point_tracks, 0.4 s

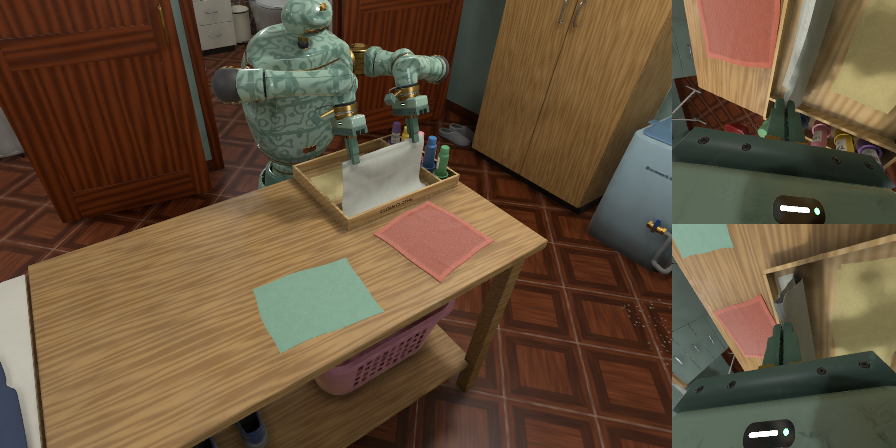R 51 -180 1183, 19 91 37, -50 -23 83, 2. L 234 -257 1274, 20 91 36, -51 -22 84, 2. Base. Camera 795, 0 -77 -64
0: (345.7, 115.3, 1.139)
1: (355.6, 158.9, 1.173)
2: (351.3, 158.1, 1.192)
10: (407.5, 96.7, 1.231)
11: (410.6, 137.2, 1.283)
12: (415.4, 137.5, 1.265)
base: (0.000, 0.000, 0.000)

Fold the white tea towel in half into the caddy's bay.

0: (339.4, 119.1, 1.172)
1: (349.4, 161.3, 1.206)
2: (345.8, 160.7, 1.223)
10: (399.8, 100.7, 1.265)
11: (404.0, 140.1, 1.314)
12: (408.1, 140.3, 1.297)
